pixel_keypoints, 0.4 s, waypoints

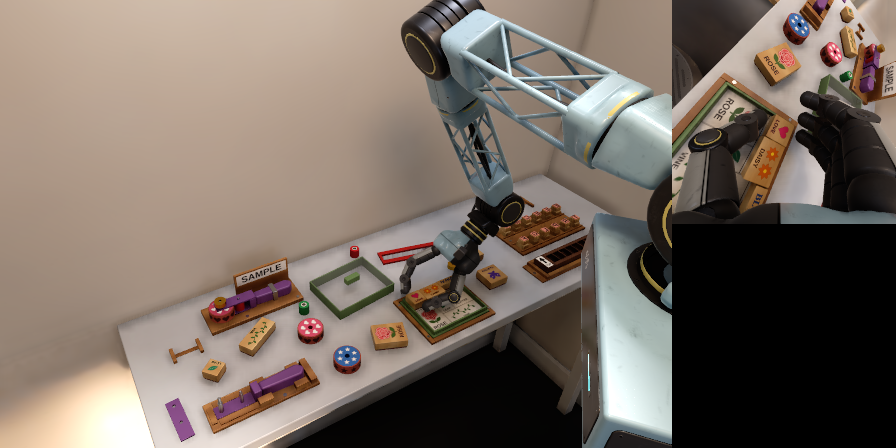R 194 163 1232, -65 75 13, -73 -66 16, 41, tips 0 -35 176, 30 29 178, 0 29 178, -30 29 178. Base. Camera 915, 0 -81 -59

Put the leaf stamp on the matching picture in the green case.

R592525464571602458547574456t500498500i500505500m500505500r500505500 B500500500
